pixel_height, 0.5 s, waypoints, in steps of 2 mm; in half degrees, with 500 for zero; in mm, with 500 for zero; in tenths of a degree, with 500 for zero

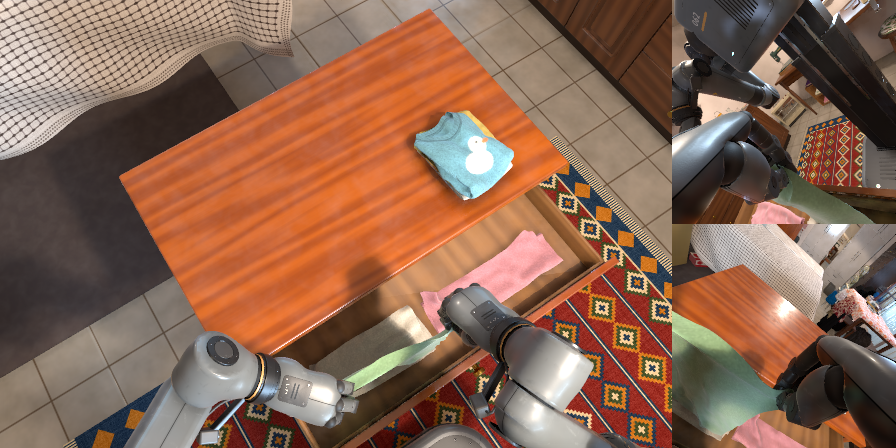R 178 852 157, 1 100 0, -51 1 86, 0, tips 15 48 120, 24 56 125, 6 54 124, -13 50 121. L -16 867 46, 31 95 8, -91 27 33, 0, tips 12 -49 120, 24 -51 123, 6 -59 126, -13 -49 121. Base. Camera 1834, -1 93 36, 100 1 0

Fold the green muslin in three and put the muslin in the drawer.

R456326488500500500500t505521488i498481491m500491496r500500500 L330401481t509479489i498514493m500512494r500500500 B500500500
